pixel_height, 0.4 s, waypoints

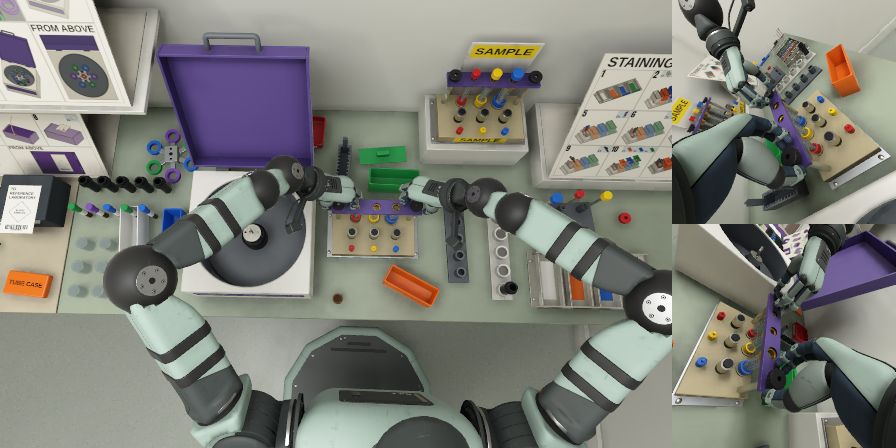R 172 894 267, 1 100 -1, -84 1 54, 32, tips 12 17 105, 20 61 106, 5 62 106, -9 34 51. L 7 894 269, 1 100 -1, -99 0 -13, 33, tips 13 -16 105, 20 -61 105, 5 -61 105, -8 -34 52. Base. Camera 1036, 0 97 25, 100 0 0

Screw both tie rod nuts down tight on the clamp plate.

R416204141501396501500t500500500i500501500m500500500r501499504 L338203141500397501499t500499500i500500500m499500500r499500503
